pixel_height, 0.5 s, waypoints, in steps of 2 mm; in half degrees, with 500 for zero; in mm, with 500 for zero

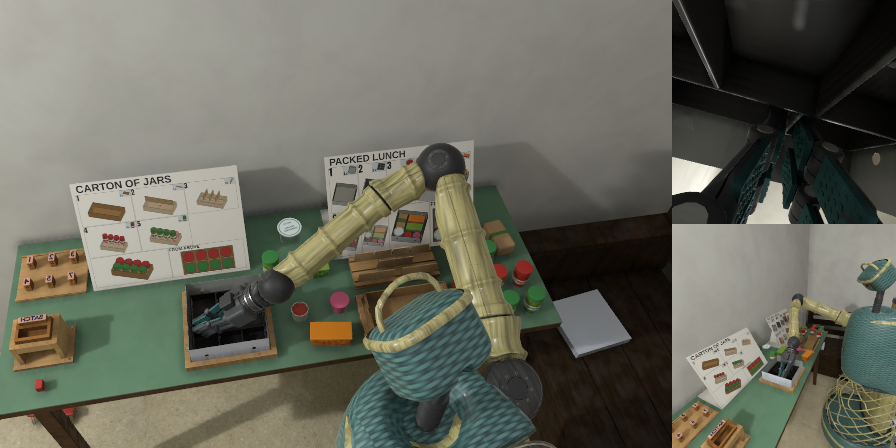R -289 1376 798, -80 58 -16, 19 -1 -98, 10. Camera 2204, 2 77 64, 100 -3 0

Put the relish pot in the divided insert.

R199312447500500500500
